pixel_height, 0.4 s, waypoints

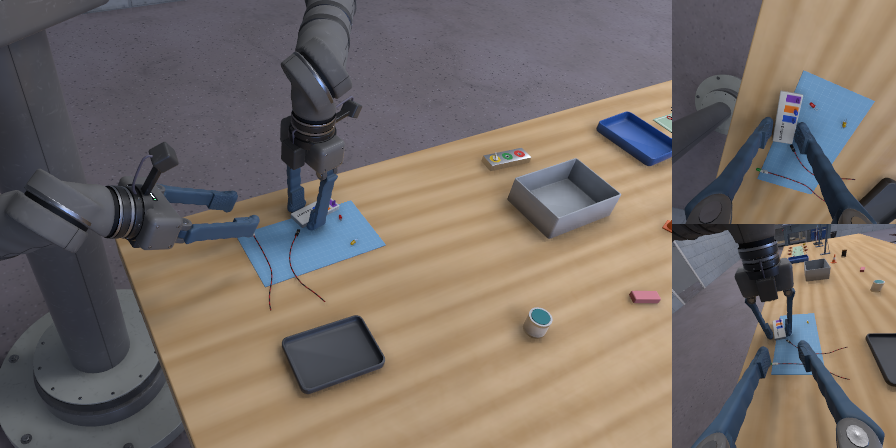R -91 591 612, 72 46 53, 60 0 -80, 44. L 10 665 707, 0 100 0, 65 0 -76, 36. Camera 683, 6 70 71, 100 -9 0

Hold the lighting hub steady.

R241211089500499500500 L306207026500500500508
